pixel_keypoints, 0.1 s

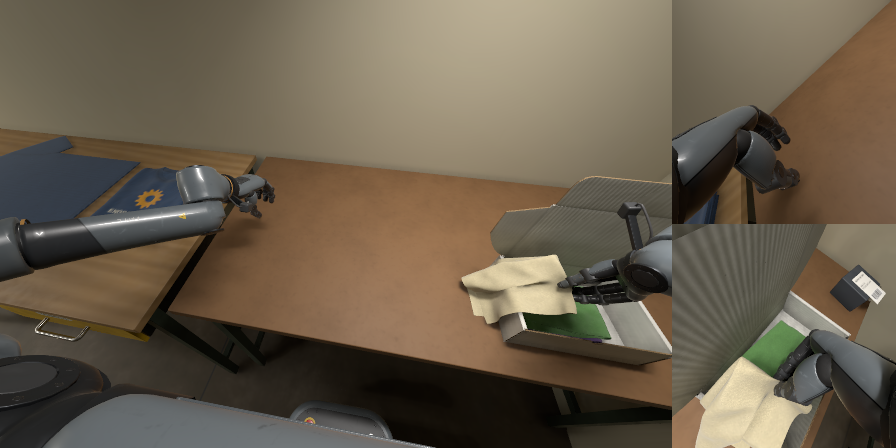R 515 133 534, -44 41 80, 89 34 32, 0, tips 14 34 124, 24 50 125, 6 52 126, -13 48 121. L -208 -52 696, 6 54 84, -34 80 -49, 40, tips 17 -19 124, 26 -75 125, 6 -75 125, -15 -75 121. Base. Head 9 49. Camera 627, 0 -66 -75

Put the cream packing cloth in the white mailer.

R816571508733590506737593506t504521493i499489496m500492496r500501500 L412428500421486497433458503t500499500i500501500m500501500r500500500 B500500500
